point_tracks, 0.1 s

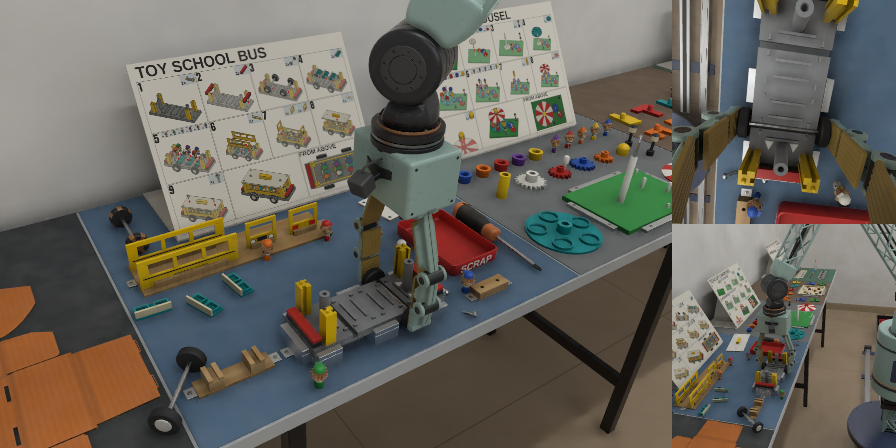R 82 97 862, -2 84 54, -53 -47 71, 110. Base. Camera 579, 2 -84 -54
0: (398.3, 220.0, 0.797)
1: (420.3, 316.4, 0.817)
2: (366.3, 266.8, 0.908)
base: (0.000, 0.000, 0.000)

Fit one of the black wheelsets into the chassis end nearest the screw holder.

0: (397.8, 220.2, 0.799)
1: (422.8, 319.0, 0.813)
2: (364.1, 265.7, 0.913)
